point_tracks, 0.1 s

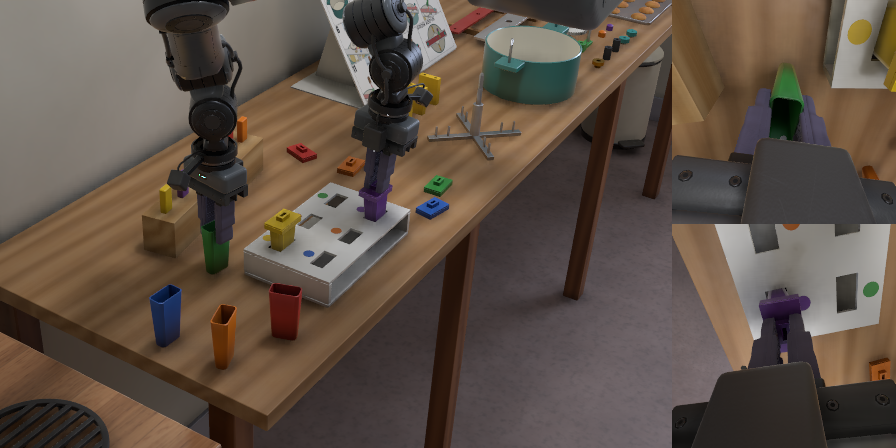R 68 -70 1728, -12 84 53, -85 -37 39, 12. L -188 10 1655, -4 85 53, 74 38 -55, 25. Base. Camera 969, 4 -85 -53
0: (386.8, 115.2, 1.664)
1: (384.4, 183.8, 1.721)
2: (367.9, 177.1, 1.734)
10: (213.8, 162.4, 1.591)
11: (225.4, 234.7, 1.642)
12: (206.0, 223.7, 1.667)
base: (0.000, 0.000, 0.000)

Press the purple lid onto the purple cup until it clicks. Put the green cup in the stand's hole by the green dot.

0: (381.6, 116.1, 1.665)
1: (381.2, 183.6, 1.724)
2: (370.7, 180.0, 1.732)
10: (213.7, 162.4, 1.591)
11: (224.9, 234.4, 1.643)
12: (206.3, 224.0, 1.666)
